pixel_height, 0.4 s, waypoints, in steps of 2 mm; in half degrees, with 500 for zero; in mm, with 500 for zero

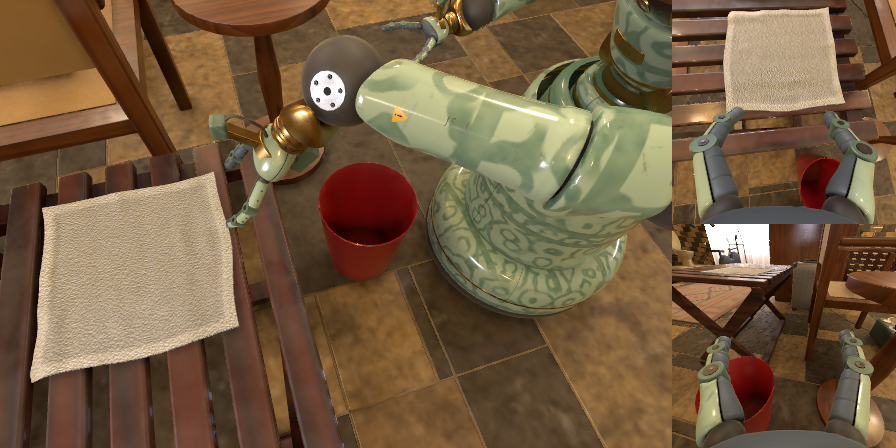R 121 463 634, -88 7 -48, -48 -9 87, 83, tips 0 -50 96, 0 49 97. L -106 339 227, -66 74 -9, -15 -1 99, 64, tips 0 38 97, 0 -37 96. Camera 996, 1 88 48, 100 -1 0

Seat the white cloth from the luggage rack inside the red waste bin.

R399043267500500500500 L208191328500490490501t500500500i500500500
